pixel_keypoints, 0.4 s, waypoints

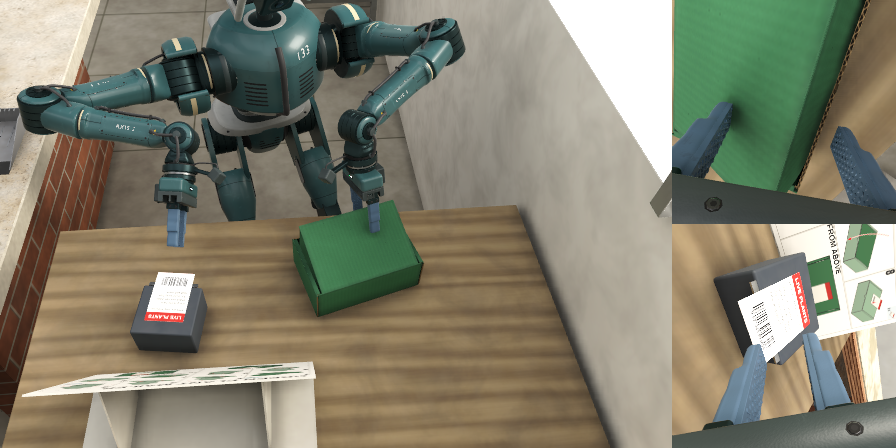R -322 34 1153, -4 100 -8, -3 -8 -100, 30. L 65 -15 1237, 11 84 53, -36 -47 81, 78. Base. Camera 1061, 2 -63 -77

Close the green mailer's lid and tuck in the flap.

R345436501344525501337523501 L527429501517469513536515522 B500500500
